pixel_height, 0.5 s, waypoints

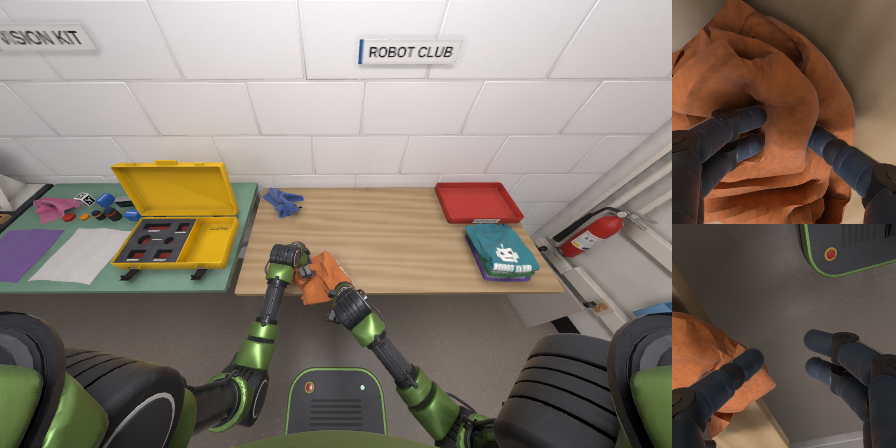R -10 792 245, -28 96 0, -16 -5 -99, 30, tips 0 -24 145, 12 23 146, -12 23 147. L -106 828 418, 28 96 0, -15 4 99, 28, tips 0 23 145, 12 -21 146, -12 -23 146. Base. Head 0 52. Camera 856, 0 79 61, 100 0 0

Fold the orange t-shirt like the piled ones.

R336295096493527494501t500501500i500500501m500500500 L309267028500500500499t500499500i500500500m500501500 B500500500 E500500
